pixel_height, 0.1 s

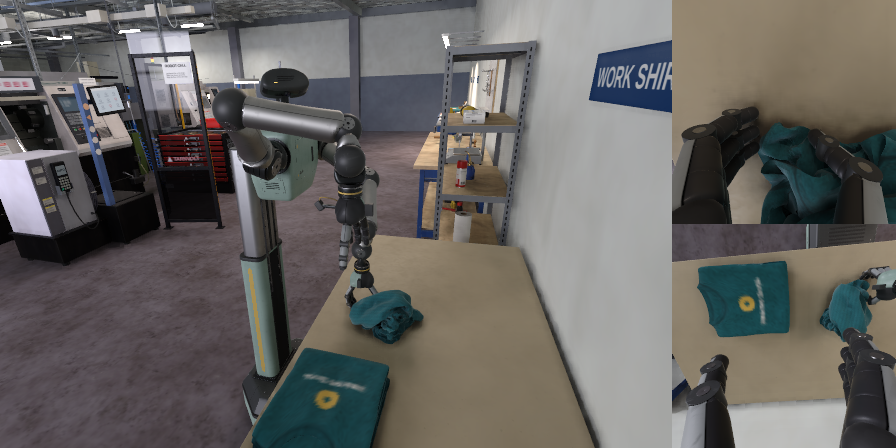R 26 402 836, 0 100 0, 30 0 95, 126, tips 0 -75 145, 23 74 147, 0 74 147, -23 74 147. L 76 804 1188, 0 100 -1, 96 0 -29, 56, tips 0 37 144, 23 -37 146, 0 -36 146, -23 -36 147. Base. Camera 822, -1 36 93, 100 3 0

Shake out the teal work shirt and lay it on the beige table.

R350249420500500500500 L361303016500500501465t500477494i500513498m500513498r500513498
